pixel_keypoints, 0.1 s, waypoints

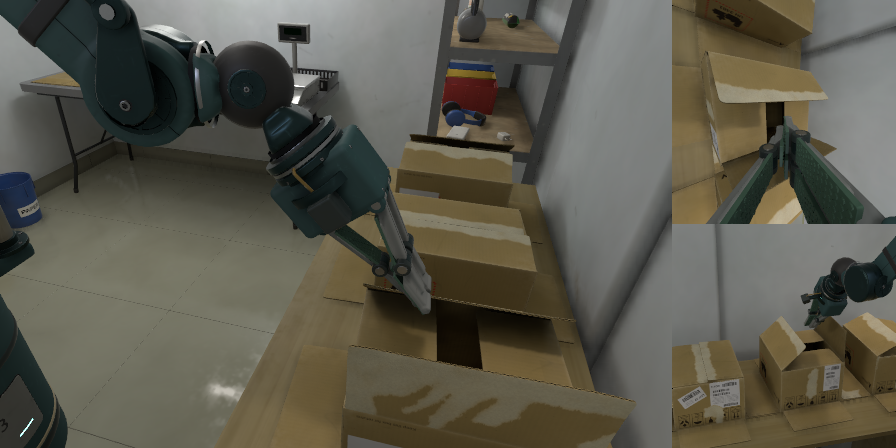R 99 79 527, 61 72 33, 77 -42 -48, 0. Camera 647, 2 -85 -53

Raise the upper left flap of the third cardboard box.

R536514524582617526596609526
